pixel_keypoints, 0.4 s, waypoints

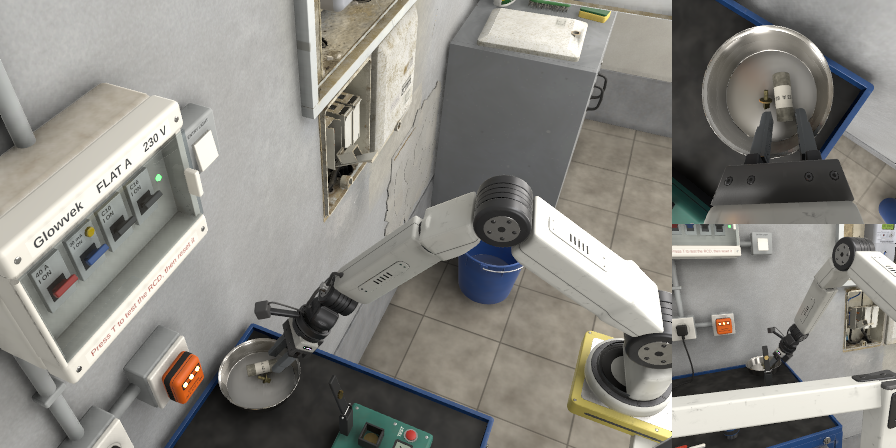R -109 250 1148, -61 67 43, -25 -67 70, 26. Camera 1933, -2 -72 -70

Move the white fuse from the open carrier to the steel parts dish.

R489607467452689463446649473
